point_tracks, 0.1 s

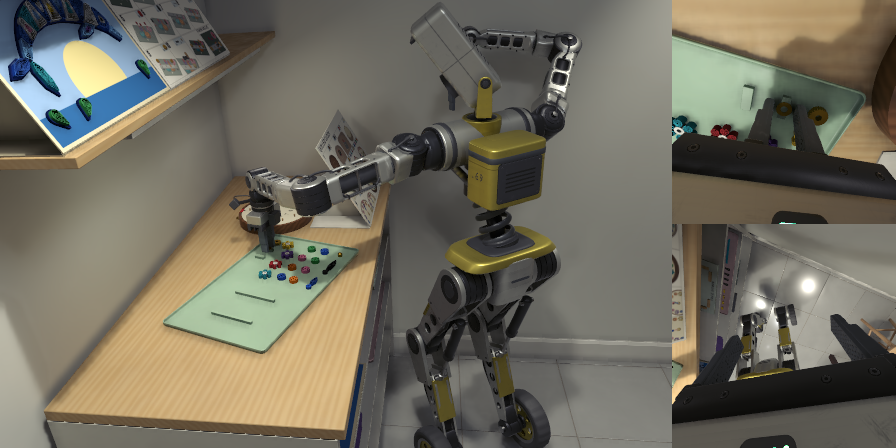R 429 -393 1925, 7 90 44, 91 -24 34, 110. L -199 63 1731, 7 90 44, 41 -43 81, 26. Base. Camera 823, -7 -90 -44
0: (467.8, 65.1, 1.873)
1: (449.9, 105.8, 1.903)
2: (483.2, 99.1, 1.948)
10: (261.9, 207.3, 1.679)
11: (271.1, 240.9, 1.750)
12: (263.2, 248.0, 1.713)
base: (0.000, 0.000, 0.000)

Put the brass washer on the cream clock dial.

10: (262.0, 207.2, 1.679)
11: (270.4, 241.5, 1.746)
12: (264.1, 247.2, 1.716)
